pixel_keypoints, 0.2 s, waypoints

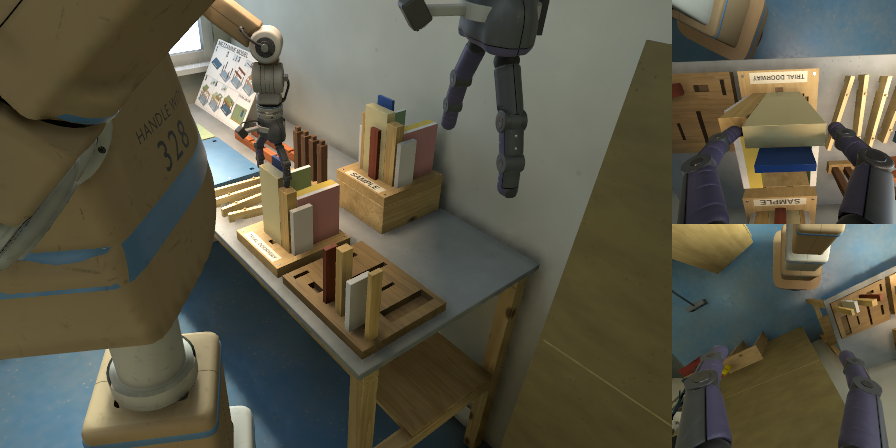R 135 -77 493, -1 84 54, -15 -54 83, 126, tips 0 -74 146, 0 74 147. L -155 -127 1248, -2 83 55, -61 -45 65, 102, tips 0 60 146, 0 -59 147. Base. Camera 779, 1 -84 -55

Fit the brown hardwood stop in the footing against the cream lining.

R659183499669433500612338500 L434354500425409498449435502t500499500i500501500 B500500500
